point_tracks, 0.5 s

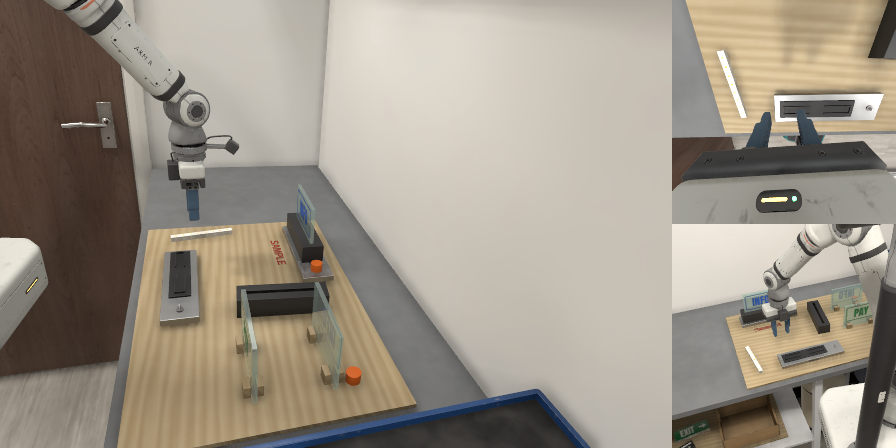R -312 -30 981, -8 89 44, 36 44 -82, 36. Base. Camera 576, 8 -89 -45
0: (188.9, 156.7, 0.929)
1: (191.0, 204.1, 1.005)
2: (193.4, 214.9, 0.958)
base: (0.000, 0.000, 0.000)

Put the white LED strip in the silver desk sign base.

0: (197.4, 169.6, 1.047)
1: (197.9, 211.1, 1.123)
2: (202.1, 220.8, 1.078)
